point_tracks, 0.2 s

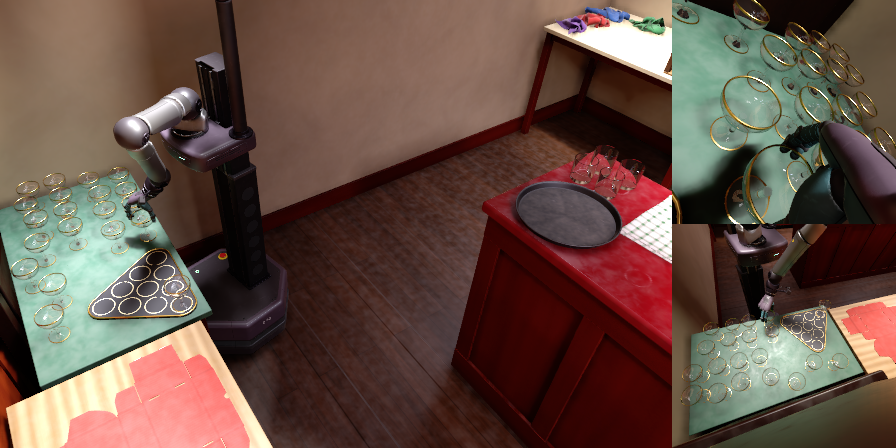R -755 -25 2095, -1 75 66, -97 -16 16, 81, tips 15 -1 124, 24 94 126, 6 95 125, -10 41 58, -21 41 53. Base. Camera 1483, 0 -75 -66
0: (133.9, 192.3, 2.016)
1: (153.1, 218.6, 2.087)
2: (129.4, 214.7, 2.103)
3: (0.015, -0.001, 0.124)
4: (0.024, 0.094, 0.126)
5: (0.006, 0.095, 0.125)
6: (-0.010, 0.041, 0.058)
7: (-0.021, 0.041, 0.053)
base: (0.000, 0.000, 0.000)

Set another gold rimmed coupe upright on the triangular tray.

0: (132.8, 188.3, 1.971)
1: (151.3, 213.8, 2.049)
2: (129.2, 212.6, 2.053)
3: (0.016, 0.013, 0.125)
4: (0.023, 0.088, 0.126)
5: (0.006, 0.089, 0.125)
6: (-0.011, 0.042, 0.056)
7: (-0.021, 0.041, 0.052)
